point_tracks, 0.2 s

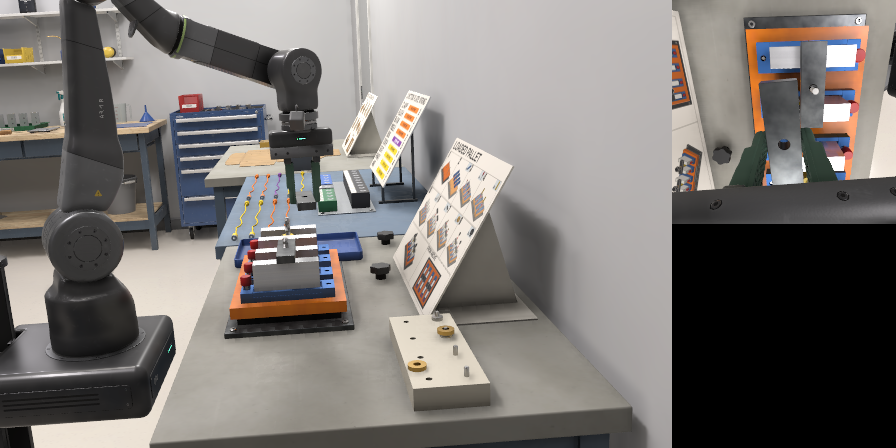R -57 -51 1305, 6 97 22, -99 9 -9, 32. Base. Camera 454, -6 -97 -23
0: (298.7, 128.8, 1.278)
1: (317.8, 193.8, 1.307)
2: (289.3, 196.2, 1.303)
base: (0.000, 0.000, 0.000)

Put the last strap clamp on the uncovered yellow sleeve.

0: (289.8, 125.9, 1.334)
1: (304.7, 188.7, 1.363)
2: (283.7, 190.1, 1.360)
